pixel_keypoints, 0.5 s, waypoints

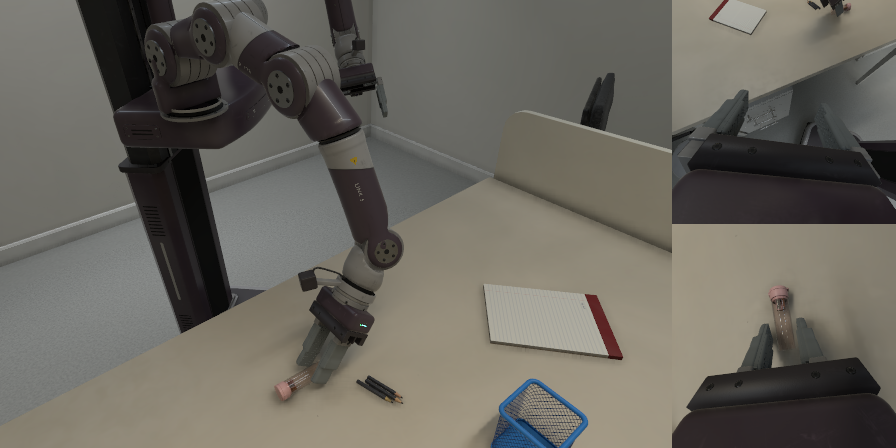R -36 231 694, -46 88 7, -57 -36 74, 35. L 66 -265 1040, 19 95 -24, -98 20 1, 94. Camera 604, -3 -83 -56

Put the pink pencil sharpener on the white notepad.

R510619502479720520472709483 L516272501503343500549329500
